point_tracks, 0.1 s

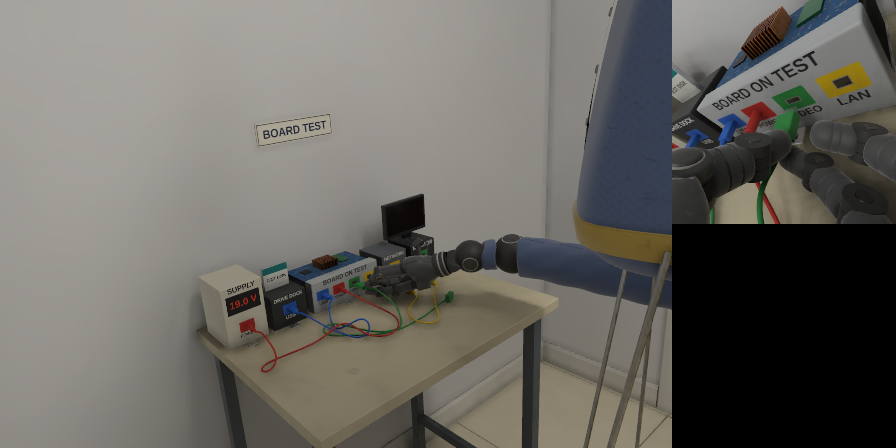R 94 156 1300, -85 30 42, 52 42 75, 0, tips 0 -6 173, 15 27 160, -15 7 180. Base. Camera 585, -10 -95 -29
0: (414.0, 271.0, 1.249)
1: (369.6, 281.7, 1.293)
2: (373.2, 284.3, 1.308)
3: (0.000, -0.006, 0.173)
4: (0.015, 0.027, 0.160)
5: (-0.015, 0.007, 0.180)
base: (0.000, 0.000, 0.000)

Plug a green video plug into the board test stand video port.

0: (414.0, 271.1, 1.250)
1: (369.6, 281.6, 1.294)
2: (373.2, 284.2, 1.309)
3: (0.000, 0.000, 0.170)
5: (-0.015, -0.006, 0.175)
